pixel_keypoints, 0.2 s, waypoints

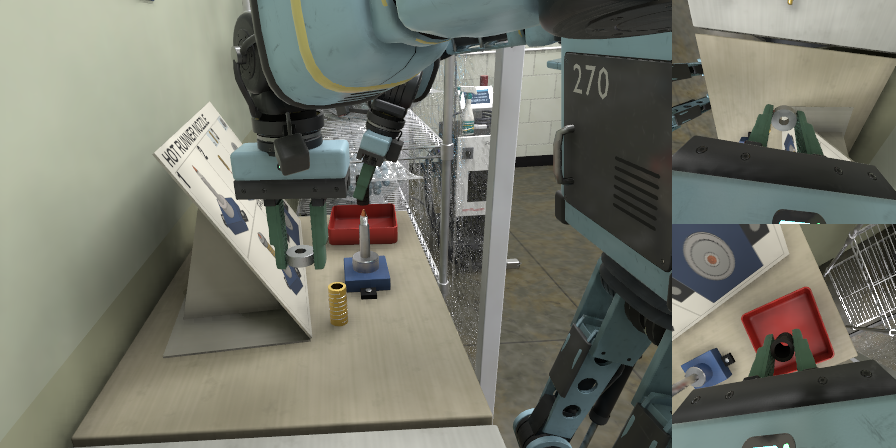R 49 -65 906, -28 86 44, 24 -38 89, 25. L -38 35 510, 6 92 38, -99 1 12, 30. Base. Camera 375, -6 -92 -38

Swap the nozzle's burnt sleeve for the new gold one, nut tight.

R544397522524482533525478508 L454383499456546496473546504 B500500500
